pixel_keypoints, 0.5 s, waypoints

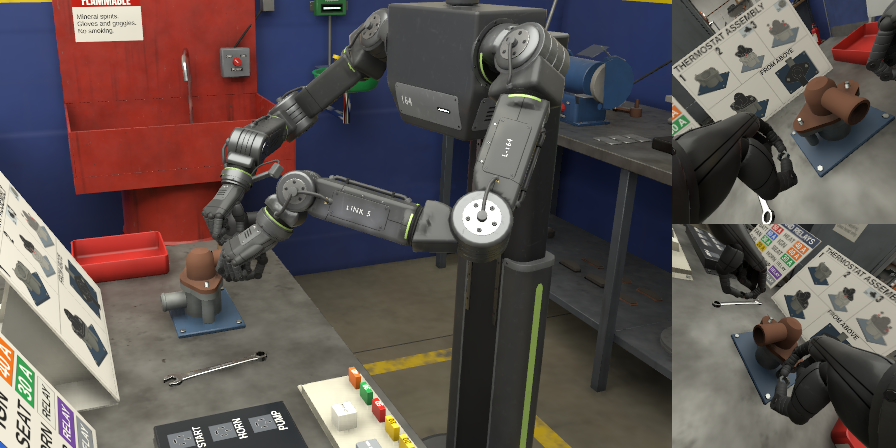R -205 41 1434, 12 97 23, -63 25 -74, 2, tips 14 28 90, 17 48 92, 5 38 53, -8 35 47, -18 35 43. L -163 101 1277, -6 87 49, 96 -8 26, 2, tips 14 -29 90, 15 -49 91, 5 -38 53, -8 -35 48, -18 -35 43. Base. Camera 624, 1 -94 -34

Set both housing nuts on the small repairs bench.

R414485542425569538419573542t502510496i501489494m500500501r499501499l500500500 L428564504436650502427650507t501492496i502509496m500501501r500499499l501501500 B500500500
